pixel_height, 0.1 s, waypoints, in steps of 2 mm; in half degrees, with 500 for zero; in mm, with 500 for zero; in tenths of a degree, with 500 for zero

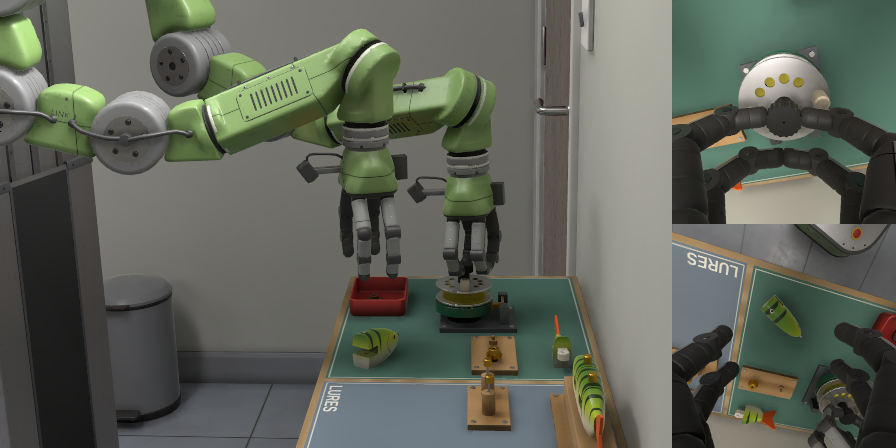R 28 433 1391, 0 100 0, -19 0 98, 86, tips 19 -51 146, 18 51 146, -18 51 147, -18 -51 147. L 183 503 1514, 6 100 -2, 37 0 93, 21, tips 19 18 131, 18 -19 131, -18 -6 129, -18 6 128. Base. Camera 1359, -1 27 96, 100 4 0

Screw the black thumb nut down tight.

R369256463500501499501t500500500i500500500m500500500r500500500 L470275428500585500486t500491496i500513494m500508496r500492496 B500500500
